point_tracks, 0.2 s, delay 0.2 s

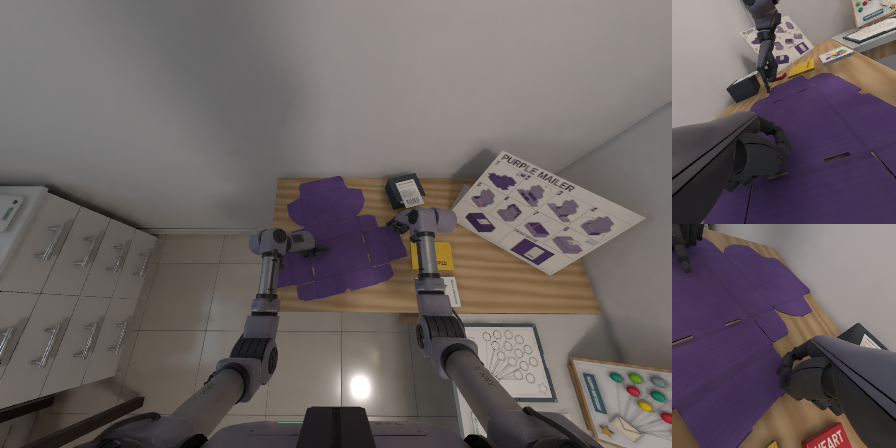R 251 35 881, 5 56 83, -55 -68 49, 0, tips 33 78 95, 26 108 123, 5 40 64, -11 37 59, -27 36 54. L -93 117 873, 19 48 85, -89 45 -5, 0, tips 33 -78 95, 27 -111 122, 5 -41 64, -11 -38 59, -27 -36 54. Base. Head 0 69. Camera 856, 0 -36 -93
0: (405.5, 213.8, 0.782)
1: (400.7, 233.8, 0.876)
2: (397.2, 230.2, 0.886)
3: (0.033, 0.078, 0.095)
4: (0.026, 0.108, 0.123)
5: (0.005, 0.040, 0.064)
6: (-0.011, 0.037, 0.059)
7: (-0.027, 0.036, 0.054)
10: (301.3, 240.2, 0.770)
11: (308.8, 254.2, 0.872)
12: (313.4, 251.9, 0.873)
13: (0.033, -0.078, 0.095)
14: (0.027, -0.111, 0.122)
15: (0.005, -0.041, 0.064)
16: (-0.011, -0.038, 0.059)
17: (-0.027, -0.036, 0.054)
base: (0.000, 0.000, 0.000)
head: (0.001, 1.200)

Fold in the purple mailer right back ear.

0: (411.9, 227.8, 0.765)
1: (406.4, 246.7, 0.859)
2: (402.8, 243.0, 0.868)
4: (0.026, 0.112, 0.121)
6: (-0.011, 0.037, 0.058)
10: (302.5, 241.0, 0.777)
11: (309.0, 255.1, 0.879)
12: (313.7, 252.7, 0.881)
14: (0.027, -0.110, 0.120)
16: (-0.011, -0.038, 0.058)
head: (-0.001, 1.200)
